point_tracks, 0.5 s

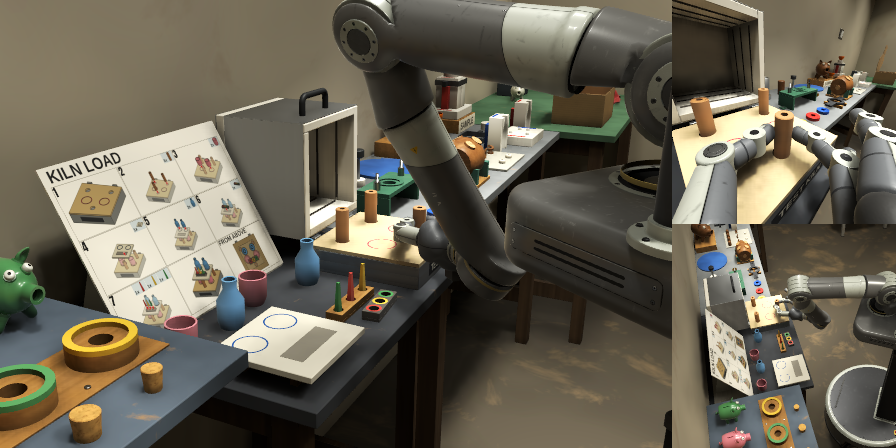R 159 -1 1373, -27 -23 93, 96 -10 26, 20, tips 0 -23 176, 30 94 177, 0 20 178, -30 96 176. Base. Camera 534, 0 -95 -32
0: (447.9, 238.5, 1.261)
1: (411.0, 223.4, 1.368)
2: (431.0, 221.3, 1.379)
3: (0.000, -0.023, 0.176)
4: (0.030, 0.094, 0.177)
5: (0.000, 0.020, 0.178)
6: (-0.030, 0.096, 0.176)
base: (0.000, 0.000, 0.000)

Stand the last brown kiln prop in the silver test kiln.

0: (447.7, 239.5, 1.262)
1: (410.3, 224.4, 1.369)
2: (431.3, 222.3, 1.379)
3: (0.000, -0.025, 0.176)
5: (0.000, 0.021, 0.178)
